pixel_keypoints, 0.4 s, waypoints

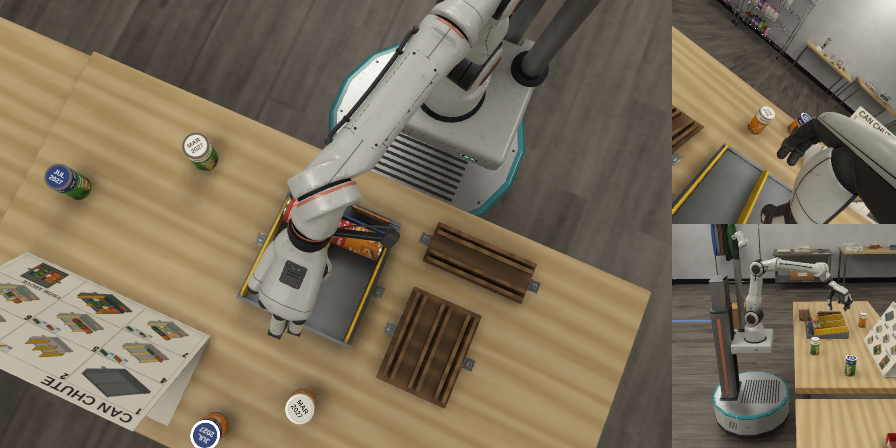R -58 120 1041, -3 15 99, -41 90 -15, 74, tips 21 19 177, 34 114 178, 9 114 178, -14 57 94, -31 56 85. Base. Camera 1220, 1 -16 -99

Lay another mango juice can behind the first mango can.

R501706493484641486461720484t500500500i500500500r500500500l501499500 B500500500
